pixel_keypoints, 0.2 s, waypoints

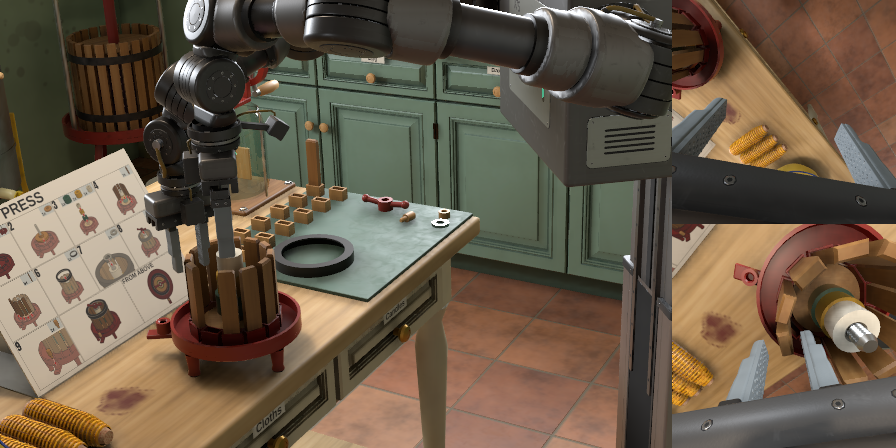R -230 58 1775, 6 92 39, 86 -25 45, 34. L -149 9 1510, 6 92 39, 12 38 -92, 110. Base. Camera 916, -6 -92 -39

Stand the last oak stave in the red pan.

R354383514347494513377482513 L380382500 B501500499
